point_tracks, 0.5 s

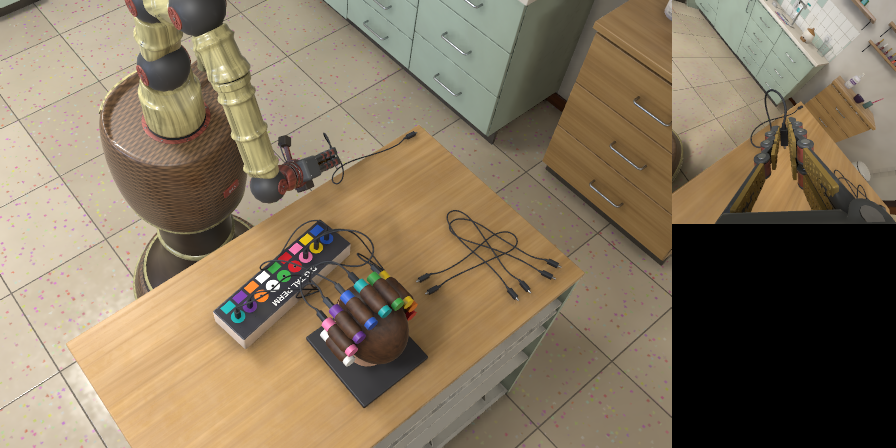R -17 -168 1833, 49 -29 82, 80 -22 -55, 12. Base. Camera 2437, 2 -56 -83
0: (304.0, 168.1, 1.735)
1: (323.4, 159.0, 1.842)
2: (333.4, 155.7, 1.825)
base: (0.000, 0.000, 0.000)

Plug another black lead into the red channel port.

0: (253.7, 192.8, 1.735)
1: (299.5, 186.7, 1.783)
2: (301.9, 191.2, 1.769)
